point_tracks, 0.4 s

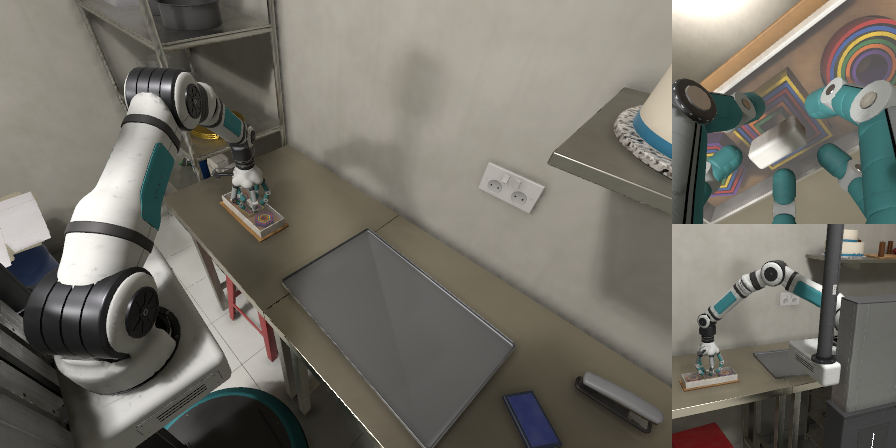R -296 -78 1137, -5 73 68, 73 -44 52, 52, tips 0 -34 147, 34 -11 147, 19 28 147, -20 28 147, -38 -12 147. Base. Camera 1595, 3 -72 -69
0: (245.8, 172.0, 1.056)
1: (241.6, 204.9, 1.118)
2: (259.4, 196.6, 1.156)
3: (0.000, -0.034, 0.147)
4: (0.034, -0.011, 0.147)
5: (0.019, 0.028, 0.147)
6: (-0.020, 0.028, 0.147)
7: (-0.038, -0.012, 0.147)
base: (0.000, 0.000, 0.000)

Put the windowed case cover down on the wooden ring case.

0: (242.5, 158.5, 1.014)
1: (238.1, 193.5, 1.076)
2: (256.6, 185.5, 1.113)
3: (0.000, -0.034, 0.146)
4: (0.033, -0.011, 0.147)
5: (0.020, 0.027, 0.146)
6: (-0.019, 0.027, 0.146)
7: (-0.033, -0.011, 0.147)
